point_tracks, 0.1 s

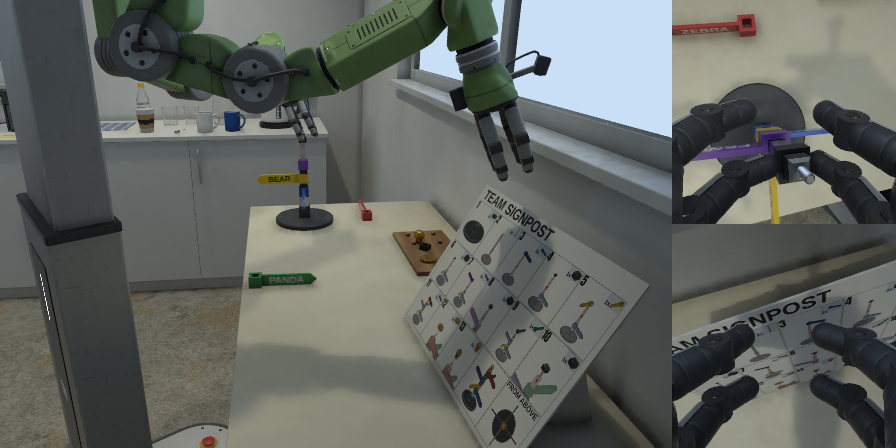R 263 -91 803, 37 89 27, -13 34 -93, 33, tips 19 -25 147, 18 25 147, -18 24 147, -18 -25 146. L -80 -253 1504, 40 91 12, -5 15 -99, 33, tips 18 25 146, 18 -25 146, -18 -10 143, -18 23 148. Base. Camera 538, 0 -94 -34
0: (486.3, 86.1, 0.770)
1: (506.8, 158.5, 0.827)
2: (513.1, 166.7, 0.778)
3: (0.019, -0.025, 0.147)
4: (0.018, 0.025, 0.147)
5: (-0.018, 0.024, 0.147)
6: (-0.018, -0.025, 0.146)
10: (289.4, 93.3, 1.490)
11: (305.8, 133.0, 1.478)
12: (307.7, 133.4, 1.530)
13: (0.018, 0.025, 0.146)
14: (0.018, -0.025, 0.146)
15: (-0.018, -0.010, 0.143)
16: (-0.018, 0.023, 0.148)
base: (0.000, 0.000, 0.000)

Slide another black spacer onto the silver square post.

0: (486.0, 86.0, 0.770)
1: (506.6, 158.3, 0.827)
2: (513.0, 166.6, 0.777)
5: (-0.018, 0.025, 0.146)
6: (-0.018, -0.025, 0.147)
10: (283.6, 103.1, 1.498)
11: (305.3, 139.8, 1.484)
12: (307.2, 139.8, 1.537)
13: (0.018, 0.024, 0.147)
14: (0.018, -0.025, 0.147)
15: (-0.018, 0.000, 0.139)
16: (-0.018, 0.012, 0.145)
